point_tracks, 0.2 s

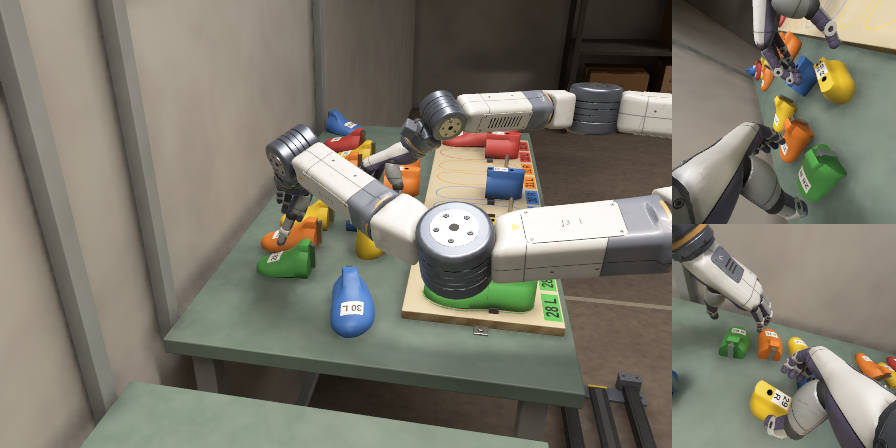R 77 -35 1172, -13 96 24, -85 -23 48, 65, tips 15 7 124, 21 87 125, 4 86 125, -13 87 122, -27 88 110. L -87 4 1118, -30 81 50, -23 45 -87, 86, tips 15 4 124, 21 -97 126, 4 -98 126, -13 -98 122, -27 -98 106. Base. Camera 585, -2 -89 -45
0: (382.3, 145.4, 1.143)
1: (392.4, 210.0, 1.152)
2: (355.1, 200.6, 1.193)
3: (0.015, 0.007, 0.124)
4: (0.021, 0.087, 0.125)
5: (0.004, 0.086, 0.125)
6: (-0.013, 0.087, 0.122)
7: (-0.027, 0.088, 0.110)
10: (306.9, 171.0, 1.058)
11: (280.7, 238.1, 1.072)
12: (297.1, 213.0, 1.164)
13: (0.015, 0.004, 0.124)
14: (0.021, -0.097, 0.126)
15: (0.004, -0.098, 0.126)
16: (-0.013, -0.098, 0.122)
17: (-0.027, -0.098, 0.106)
base: (0.000, 0.000, 0.000)

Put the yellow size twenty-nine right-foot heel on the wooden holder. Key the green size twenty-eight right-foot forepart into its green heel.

0: (381.0, 152.3, 1.150)
1: (390.4, 216.6, 1.159)
2: (353.6, 206.5, 1.200)
3: (0.015, 0.006, 0.124)
7: (-0.028, 0.090, 0.109)
10: (307.0, 176.9, 1.064)
11: (280.4, 243.5, 1.078)
12: (296.9, 218.0, 1.170)
